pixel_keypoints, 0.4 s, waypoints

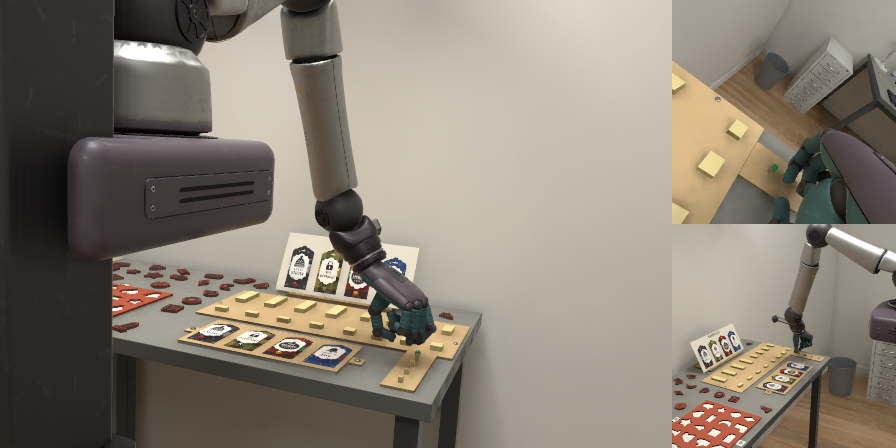R 101 193 969, -7 99 15, 93 12 -35, 6, tips 17 32 107, 18 63 108, 6 43 74, -10 40 66, -21 39 59. Base. Camera 348, 6 -99 -15

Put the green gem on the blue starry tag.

R587577501571684502590689500t500500500i500500500m500500500r500501500l500500500 B500501500
